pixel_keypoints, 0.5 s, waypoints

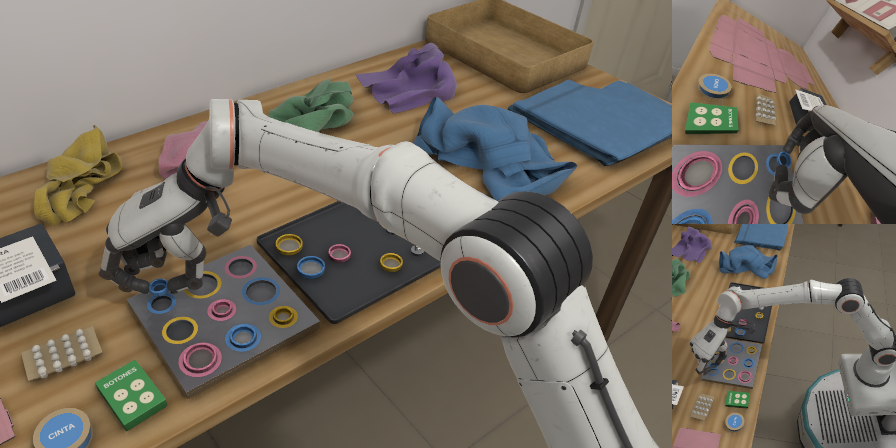R -262 99 962, -1 76 65, -100 2 -4, 12, tips 24 43 154, 25 88 156, 9 64 89, -15 61 80, -31 59 72. Camera 1529, 2 -76 -65

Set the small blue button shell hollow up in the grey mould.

R310507501331597501318598501t501503499i501497498m500500500r500500500l501499500
